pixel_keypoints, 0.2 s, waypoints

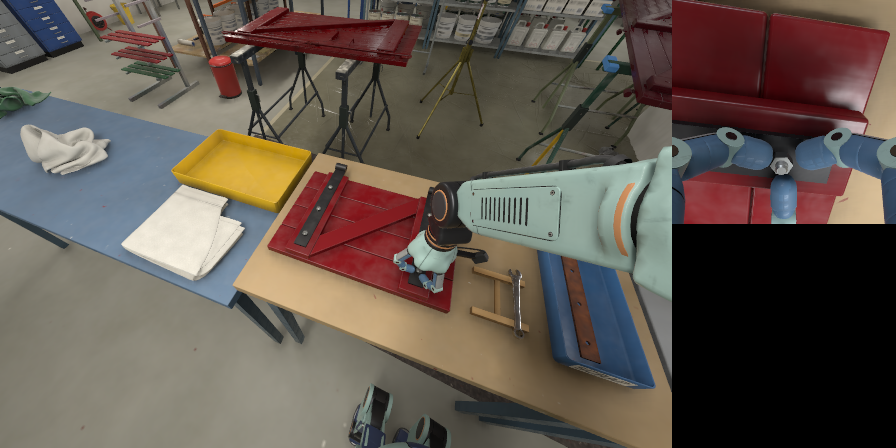R 198 116 577, 0 59 81, -69 59 -43, 19, tips 0 -17 132, 15 9 132, -16 9 133. Base. Camera 582, 0 -58 -81

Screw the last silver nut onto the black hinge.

R597533500584564497577577503t500504500i497498500m504498500 B500500500
